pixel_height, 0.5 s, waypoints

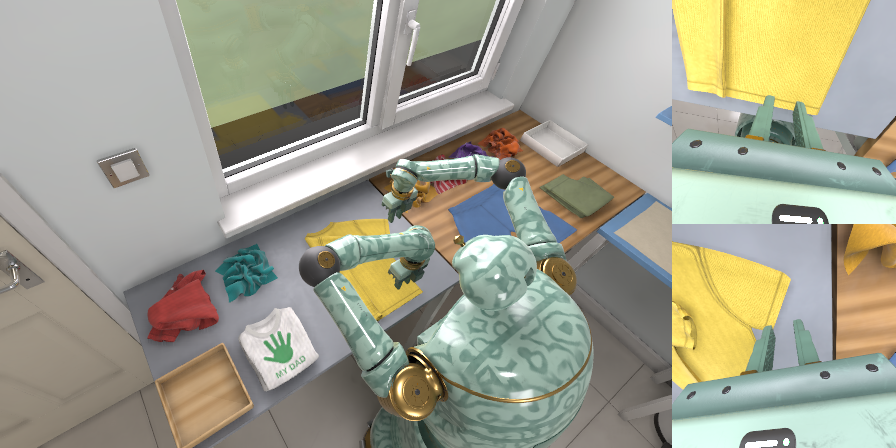R 252 968 789, 1 100 -1, 83 0 56, 25. L 250 971 534, -1 100 -1, 83 1 55, 25. Base. Camera 1049, 4 79 61, 100 -5 0

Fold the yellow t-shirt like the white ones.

R385215057500500500500 L416278055500500499500 B500500500
